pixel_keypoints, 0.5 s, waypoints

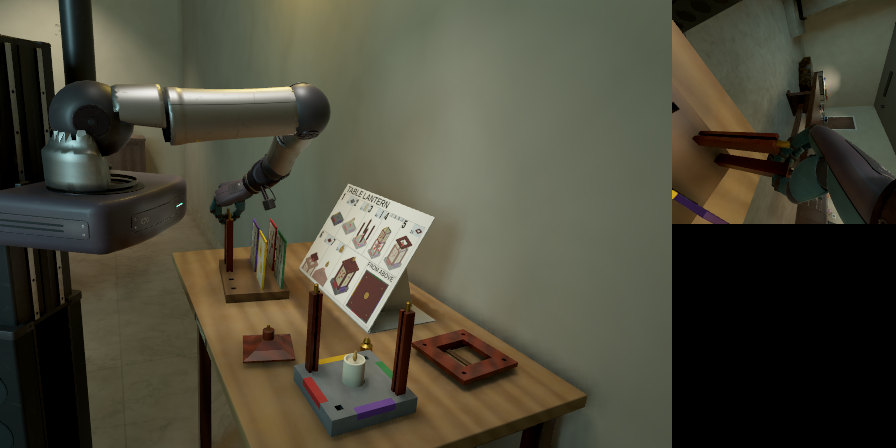R -310 -17 1283, -25 59 77, -95 2 -33, 13, tips 14 31 125, 24 58 126, 6 60 125, -10 40 61, -21 40 55. Base. Camera 1294, 7 -96 -26

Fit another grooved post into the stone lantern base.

R394402481395446482389447486t502517495i498490496m500494497r500501497l500501497 B500500500
